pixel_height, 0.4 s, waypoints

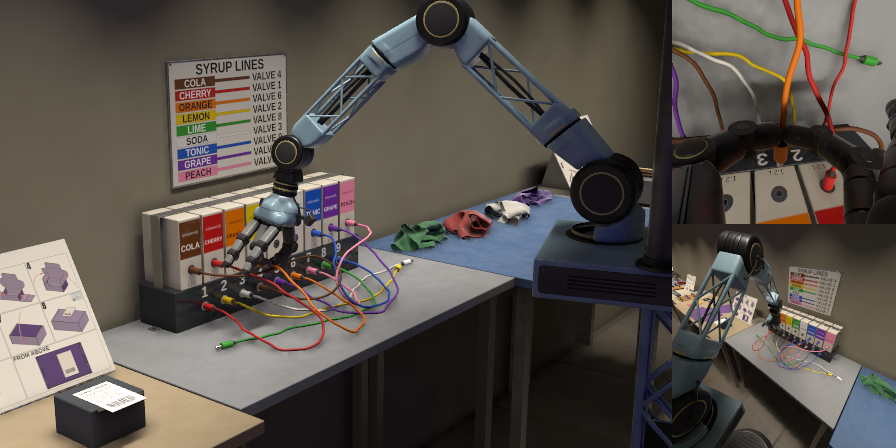R -160 639 2164, -21 97 -9, -61 -20 -77, 0, tips 0 -14 158, 30 109 169, 0 9 161, -30 110 168. Base. Camera 781, 0 24 97, 100 0 0

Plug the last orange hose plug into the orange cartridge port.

R266266138500500501500t500504498i500500500m500494497r500500500 B500500500
